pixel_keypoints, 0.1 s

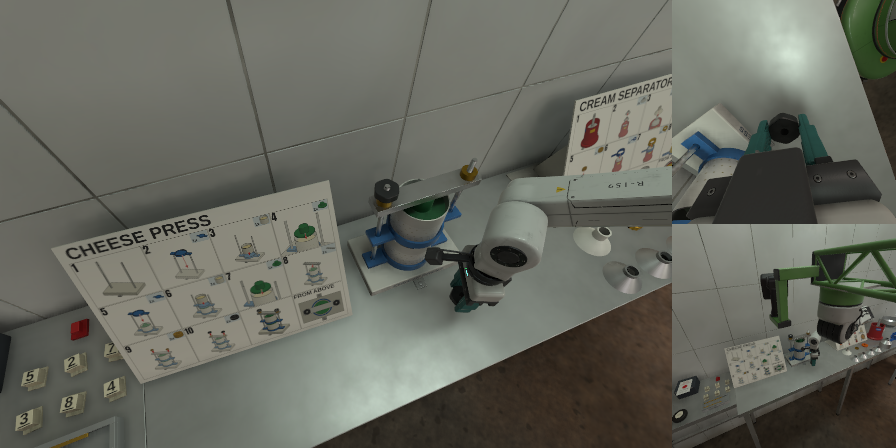R 250 143 639, 0 55 83, -4 83 -55, 41. Base. Camera 668, 0 -56 -83

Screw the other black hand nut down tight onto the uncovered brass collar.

R655535444624564449636599457 B500500500
